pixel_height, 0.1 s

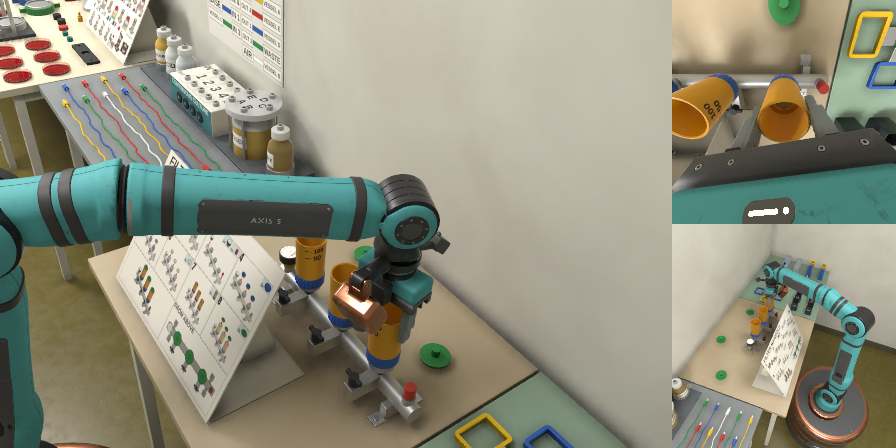R 123 734 706, 0 100 0, 74 0 -68, 57. Base. Camera 901, 3 61 80, 100 -5 0

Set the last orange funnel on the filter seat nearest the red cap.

R386323166500547500496 B500500500
